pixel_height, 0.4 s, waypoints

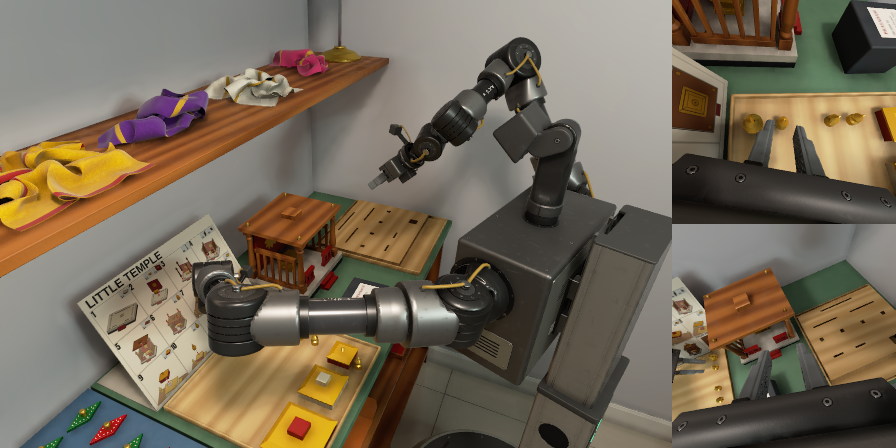R 114 535 1132, -56 71 43, 61 0 79, 34. L -192 820 904, 42 77 49, 76 0 -65, 26. Base. Camera 884, 0 51 86, 100 0 0

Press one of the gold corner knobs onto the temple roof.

R376181349 L266317053500500500500 B500500500
